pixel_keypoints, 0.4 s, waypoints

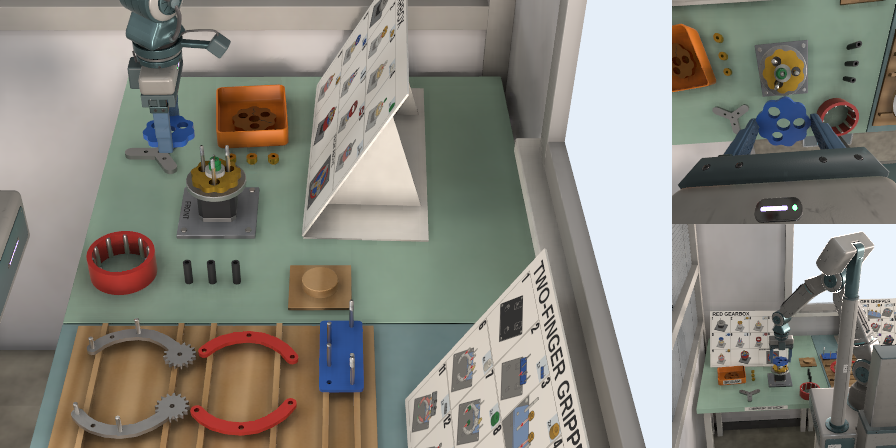R -246 -142 1648, 1 76 65, 0 65 -76, 74. Base. Camera 1104, 0 -77 -64

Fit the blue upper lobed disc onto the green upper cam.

R368265504377344502372393506 B500500500
